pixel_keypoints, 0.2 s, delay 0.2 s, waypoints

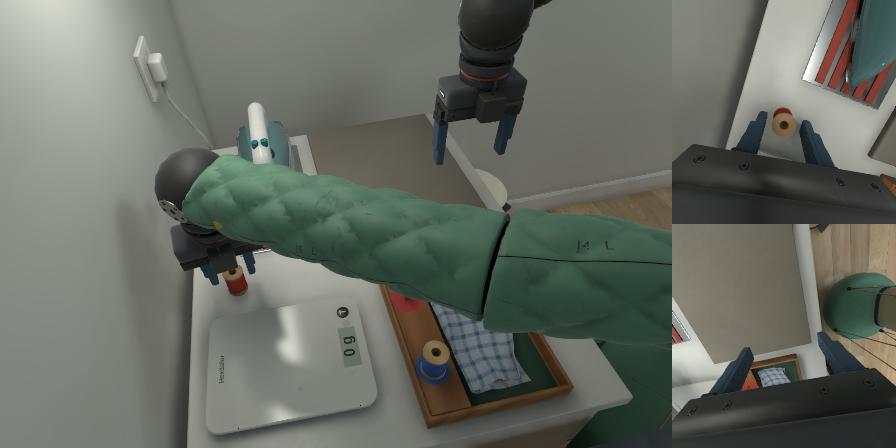R 209 -115 684, 7 70 71, 98 -17 8, 90. L -161 72 677, 0 56 83, 94 -28 18, 46. Base. Camera 566, -6 -70 -71

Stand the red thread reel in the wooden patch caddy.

R645283500598397500665381500 L382516518419568516378586516
